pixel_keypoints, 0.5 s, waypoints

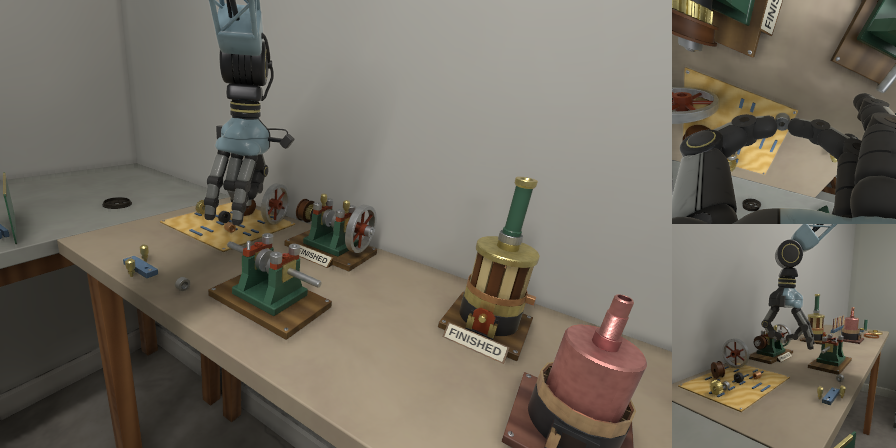R -196 -55 834, -8 92 38, -27 35 -90, 12, tips 0 -20 159, 30 94 176, 0 15 160, -30 95 176. Base. Camera 1253, 9 -93 -36

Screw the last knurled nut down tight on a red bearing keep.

R410384282415481289408486299t500506497i500500500m500493496r500500500 B500500500
